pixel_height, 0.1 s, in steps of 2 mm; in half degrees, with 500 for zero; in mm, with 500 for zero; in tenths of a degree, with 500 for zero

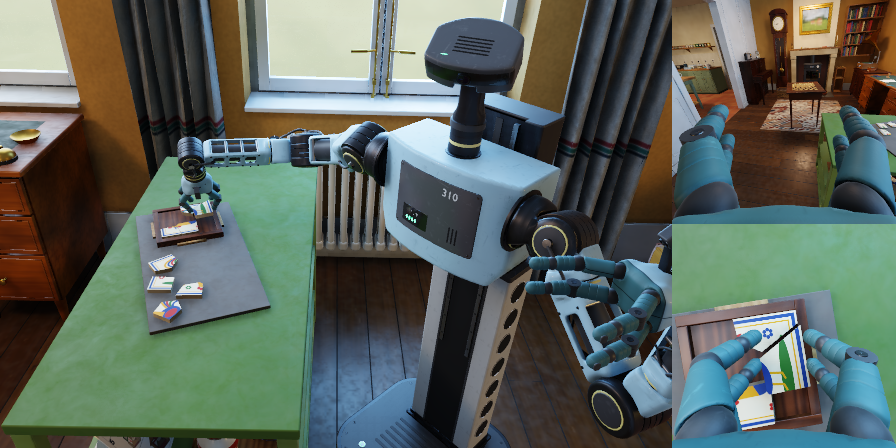R -374 808 1358, -6 91 42, 98 -3 20, 42, tips 19 -30 130, 19 28 130, -19 33 131, -19 -33 131. L 273 403 461, -98 7 -18, -18 7 98, 112, tips 19 66 131, 19 -66 131, -19 -66 131, -19 66 131. Base. Camera 1644, 1 54 84, 100 -2 0

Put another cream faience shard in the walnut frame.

R201202417500503500501t500499500i500500500m500495499r500506499 L566307621 B500500500
